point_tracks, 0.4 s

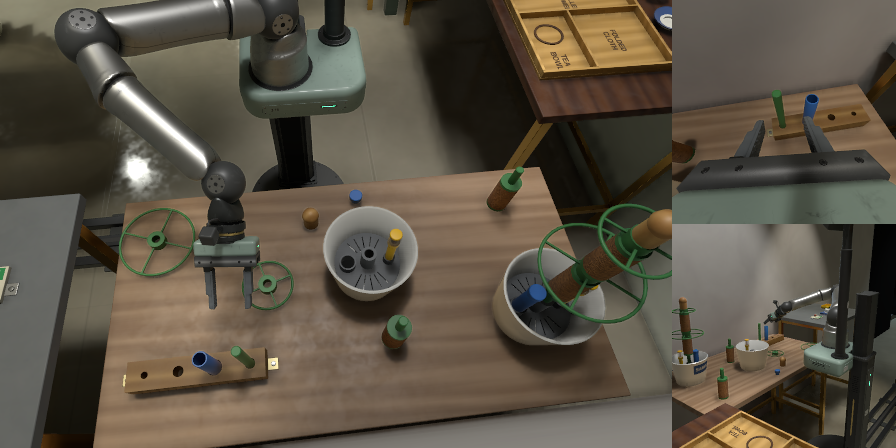R -198 146 776, 1 98 17, -100 1 -2, 55. Camera 980, 1 -45 -89
0: (226.1, 238.1, 0.755)
1: (249.7, 300.2, 0.776)
2: (209.6, 300.8, 0.775)

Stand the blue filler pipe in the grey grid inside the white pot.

0: (205.2, 273.5, 0.753)
1: (220.0, 337.5, 0.772)
2: (181.2, 331.3, 0.776)
